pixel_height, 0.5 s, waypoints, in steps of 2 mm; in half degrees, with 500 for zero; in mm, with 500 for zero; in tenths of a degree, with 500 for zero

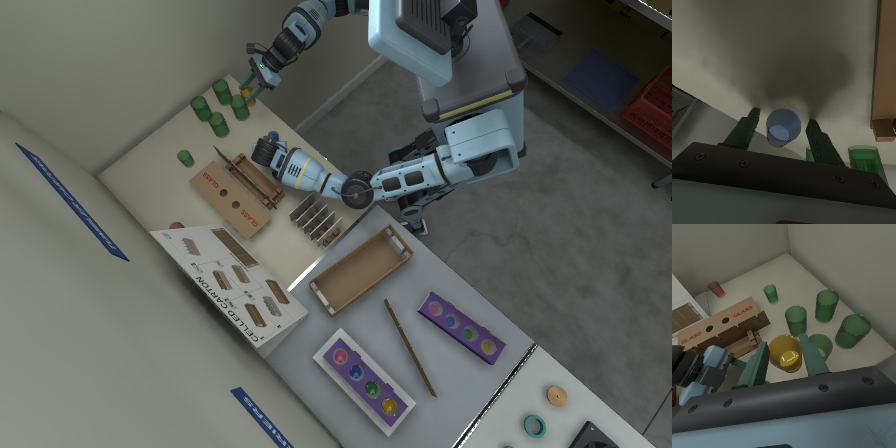R -291 1048 801, -71 60 -37, -46 0 89, 42. L -222 1211 694, -4 82 57, -100 0 -7, 65. Base. Camera 2054, 0 95 32, 100 0 0

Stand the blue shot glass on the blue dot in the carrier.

R245091503500500500494 L273146421500500500474 B500500500
